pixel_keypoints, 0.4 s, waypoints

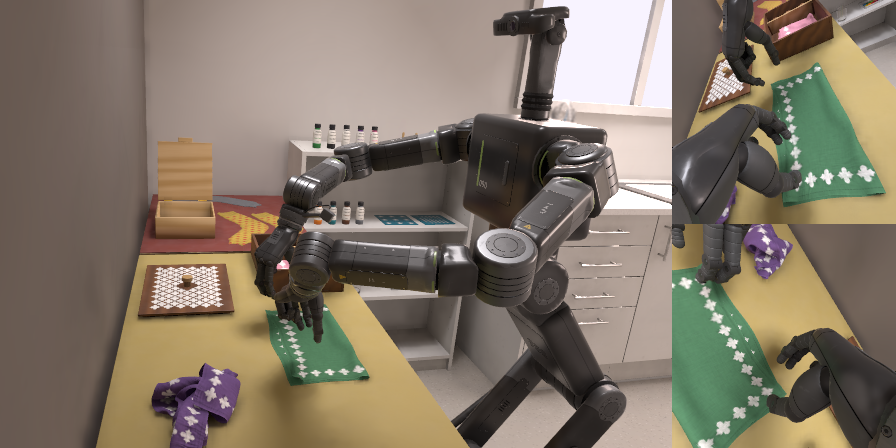R -125 146 1251, 8 92 38, -71 32 -62, 44, tips 15 17 124, 24 76 126, 6 76 125, -10 40 66, -21 39 59. L -50 206 1069, 12 92 36, 46 27 -85, 44, tips 15 -17 124, 24 -76 125, 6 -77 125, -10 -40 66, -21 -39 60. Base. Camera 587, 7 -96 -28

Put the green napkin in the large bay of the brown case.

R448532464455596473445618451t500500500i500500500m500500501r500500500l500500500 L489551577497641567484620570t500500500i500500500m500500500r500500500l500500500 B500500500
